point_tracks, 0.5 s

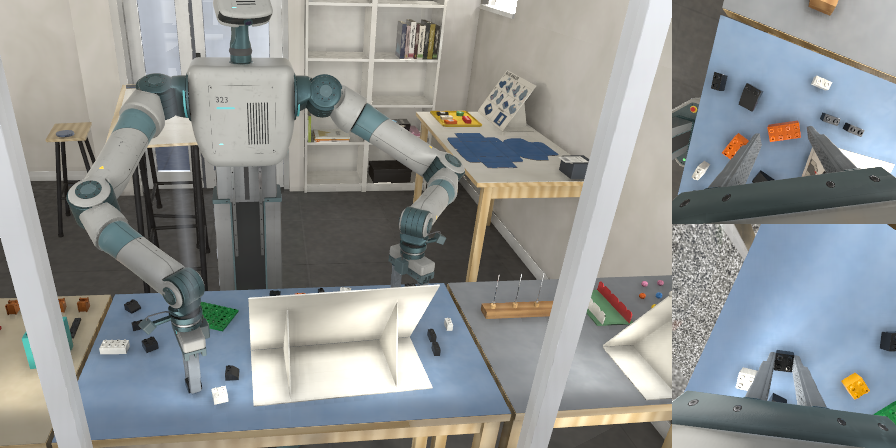R -331 365 1283, -4 89 46, -45 -42 78, 31. L 194 226 1521, -3 89 45, 57 39 -72, 84. Base. Camera 934, 3 -89 -45
0: (187.7, 339.2, 1.228)
1: (194.9, 387.4, 1.263)
2: (189.4, 373.3, 1.303)
10: (409.6, 267.9, 1.466)
11: (418.3, 314.9, 1.483)
12: (393.2, 296.0, 1.558)
base: (0.000, 0.000, 0.000)

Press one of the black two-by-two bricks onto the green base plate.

0: (187.7, 307.4, 1.258)
1: (193.0, 354.4, 1.295)
2: (191.7, 343.5, 1.330)
10: (409.5, 267.9, 1.466)
11: (418.3, 314.9, 1.483)
12: (393.2, 296.0, 1.558)
